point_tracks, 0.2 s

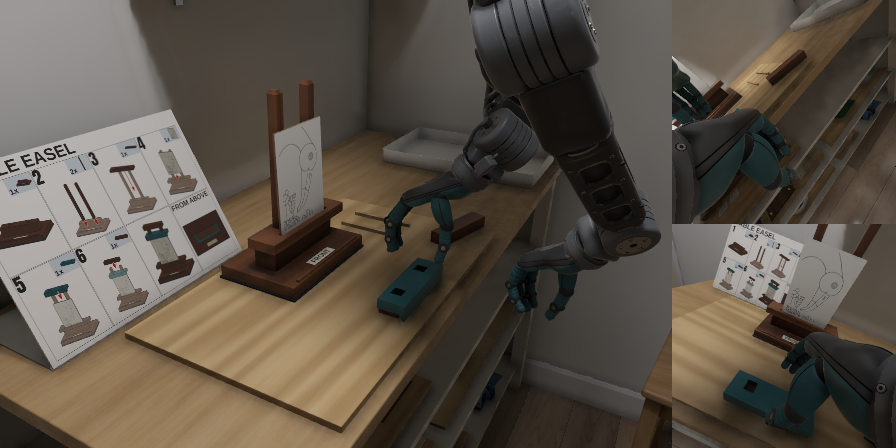R 129 42 948, -14 97 21, -86 -22 46, 66, tips 15 7 124, 21 87 125, 4 87 125, -12 88 122. L 332 134 949, -2 91 42, 60 35 -72, 20, tips 15 -29 124, 21 -64 125, 4 -65 125, -13 -64 121. Base. Camera 531, 1 -91 -42
0: (427.7, 175.9, 0.924)
1: (439.7, 255.3, 0.929)
2: (391.0, 242.5, 0.968)
3: (0.015, 0.007, 0.124)
4: (0.021, 0.087, 0.125)
5: (0.004, 0.087, 0.125)
6: (-0.012, 0.088, 0.122)
10: (552.9, 239.5, 0.898)
11: (550.6, 311.4, 0.934)
12: (529.4, 300.3, 0.963)
13: (0.015, -0.029, 0.124)
14: (0.021, -0.064, 0.125)
15: (0.004, -0.065, 0.125)
16: (-0.013, -0.064, 0.121)
base: (0.000, 0.000, 0.000)

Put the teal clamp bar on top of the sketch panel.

0: (426.0, 184.2, 0.926)
1: (438.1, 263.3, 0.932)
2: (389.6, 250.3, 0.971)
6: (-0.012, 0.088, 0.121)
10: (552.9, 239.4, 0.898)
11: (550.8, 311.3, 0.934)
12: (529.3, 300.0, 0.964)
16: (-0.013, -0.065, 0.122)
